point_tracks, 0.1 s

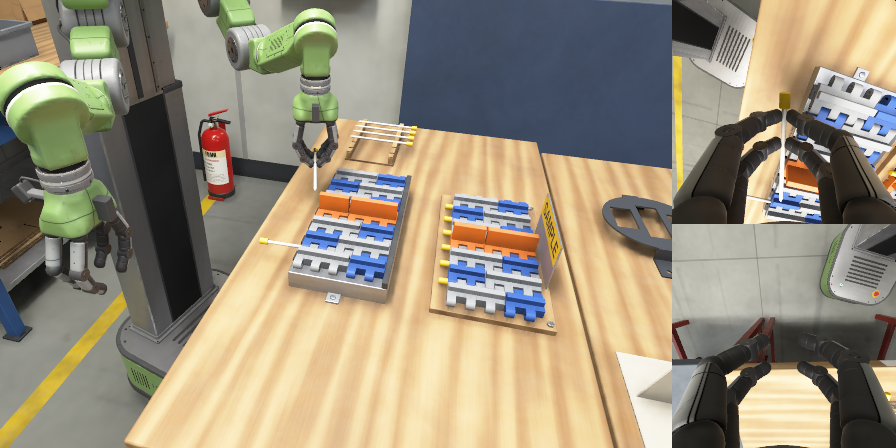R -342 70 684, -3 82 58, 24 -55 80, 31, tips 19 -24 147, 18 24 147, -18 23 147, -18 -24 146. L -45 -145 1025, -3 81 59, 100 -1 5, 2, tips 19 9 146, 18 -9 146, -18 -9 147, -18 8 147. Base. Camera 1434, 3 -82 -58
0: (74.7, 201.4, 0.614)
1: (86.8, 283.0, 0.663)
2: (109.4, 260.4, 0.704)
3: (0.019, -0.024, 0.147)
4: (0.018, 0.024, 0.147)
5: (-0.018, 0.023, 0.147)
6: (-0.018, -0.024, 0.146)
10: (314.4, 103.2, 0.955)
11: (319.4, 156.3, 1.025)
12: (309.4, 156.2, 1.024)
13: (0.019, 0.009, 0.146)
14: (0.018, -0.009, 0.146)
15: (-0.018, -0.009, 0.147)
16: (-0.018, 0.008, 0.147)
base: (0.000, 0.000, 0.000)

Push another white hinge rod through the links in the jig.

0: (74.9, 201.4, 0.615)
1: (87.1, 282.8, 0.663)
2: (109.5, 260.4, 0.704)
4: (0.018, 0.023, 0.146)
6: (-0.018, -0.023, 0.147)
10: (299.1, 109.1, 0.927)
11: (304.3, 162.7, 1.000)
12: (295.2, 164.0, 0.994)
13: (0.019, 0.005, 0.145)
14: (0.018, -0.003, 0.144)
15: (-0.018, -0.001, 0.143)
16: (-0.018, 0.000, 0.143)
